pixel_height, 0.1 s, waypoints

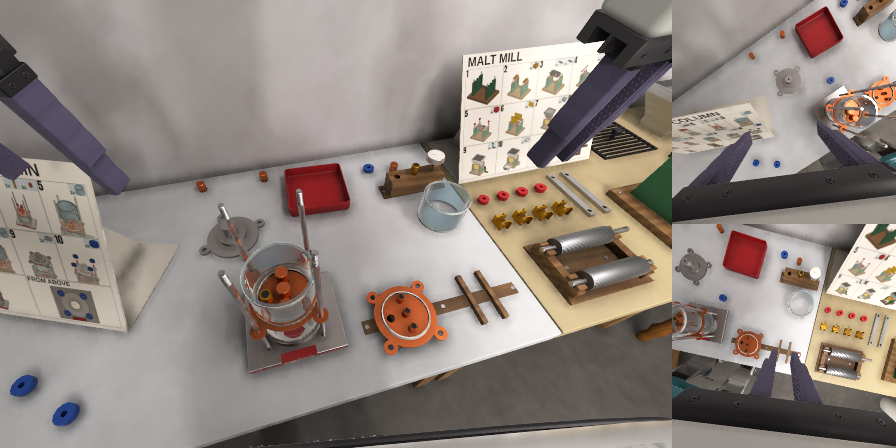R 256 203 276, -5 99 13, 94 0 33, 24. L -301 203 237, 3 99 14, 98 0 -19, 120. Base. Head -4 51. Camera 522, 0 78 63, 100 0 0

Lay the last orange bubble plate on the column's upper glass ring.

R553150319500500500500 L058172319500502500500 B500500446 E502499
